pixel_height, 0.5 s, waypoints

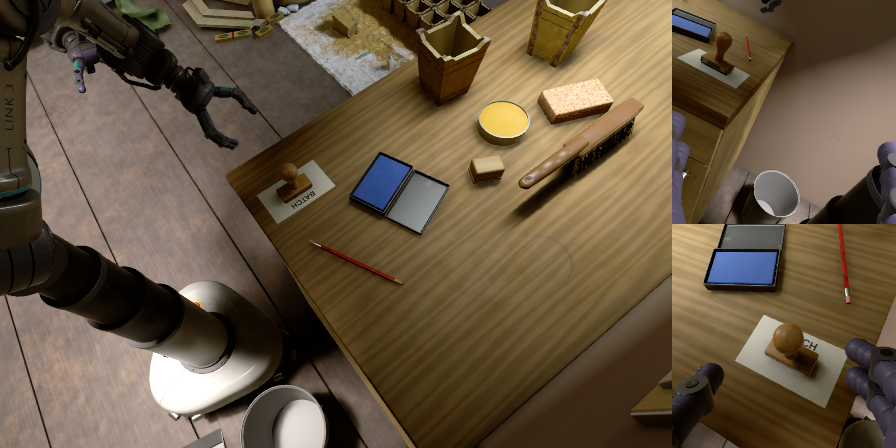R -194 467 413, 69 67 -28, -40 3 -92, 56, tips 0 -34 96, 8 33 97, -8 33 97. L -445 473 544, 68 19 -70, -63 -33 -70, 83, tips 0 50 96, 8 -49 97, -8 -49 97. Camera 628, -9 89 45, 99 10 0

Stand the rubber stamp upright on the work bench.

R234118175500500500501t500500500i500500500m500500500 L109078155
